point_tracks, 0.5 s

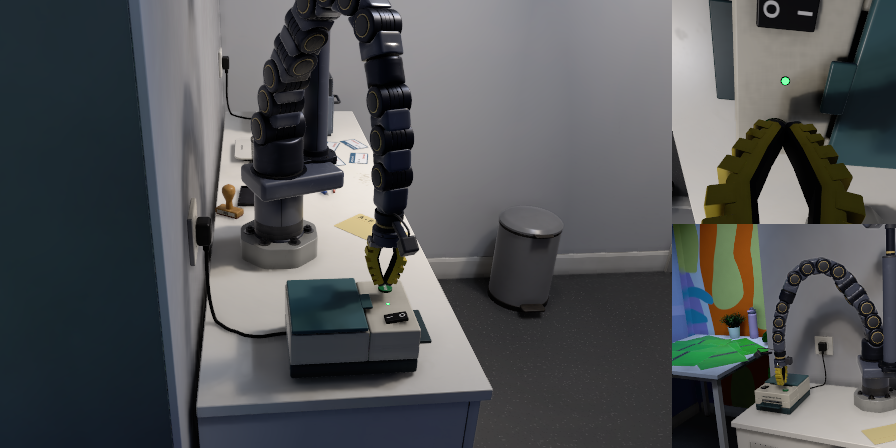R 79 83 1062, -3 90 43, -99 3 -13, 0. Camera 661, 3 -90 -44
0: (388.7, 206.8, 1.010)
1: (389.6, 273.6, 1.063)
2: (377.6, 274.1, 1.061)

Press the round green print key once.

0: (387.7, 216.8, 1.035)
1: (388.8, 281.5, 1.089)
2: (376.8, 282.0, 1.086)
